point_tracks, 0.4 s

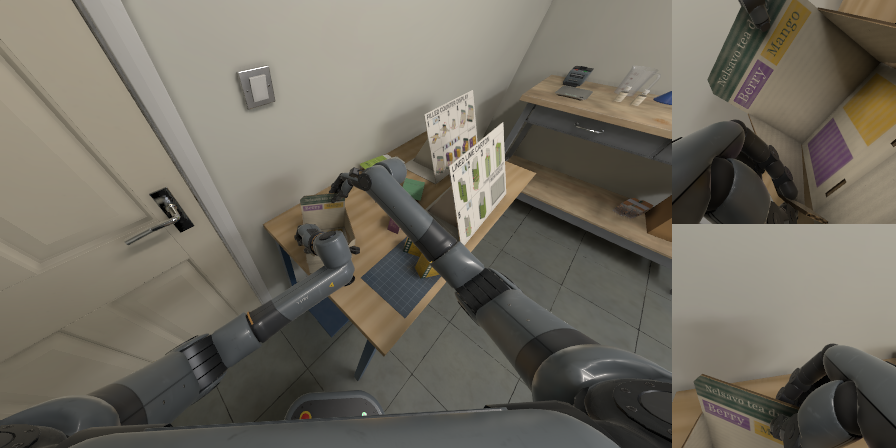R -6 -82 745, -56 66 51, -23 -71 67, 0, tips 18 45 121, 25 58 124, 6 57 123, -13 56 121. L -98 75 738, -38 55 75, 31 83 -46, 0, tips 16 -37 120, 24 -51 120, 6 -44 71, -13 -40 63. Base. Camera 640, 0 -67 -75
0: (354.9, 170.2, 0.685)
1: (333.9, 200.2, 0.739)
2: (332.6, 196.4, 0.752)
3: (0.018, 0.045, 0.121)
4: (0.025, 0.058, 0.124)
5: (0.006, 0.057, 0.123)
6: (-0.013, 0.056, 0.121)
10: (316.7, 226.3, 0.648)
11: (305.9, 248.6, 0.733)
12: (304.4, 243.2, 0.742)
13: (0.016, -0.037, 0.120)
14: (0.024, -0.051, 0.120)
15: (0.006, -0.044, 0.071)
16: (-0.013, -0.040, 0.063)
base: (0.000, 0.000, 0.000)

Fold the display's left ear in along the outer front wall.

0: (354.3, 175.7, 0.700)
1: (334.2, 205.3, 0.752)
2: (332.9, 201.6, 0.766)
3: (0.022, 0.073, 0.106)
4: (0.023, 0.041, 0.116)
5: (0.006, 0.047, 0.119)
6: (-0.013, 0.051, 0.119)
10: (322.8, 218.1, 0.682)
11: (310.8, 244.9, 0.752)
12: (307.2, 240.6, 0.758)
13: (0.016, -0.038, 0.121)
14: (0.024, -0.050, 0.120)
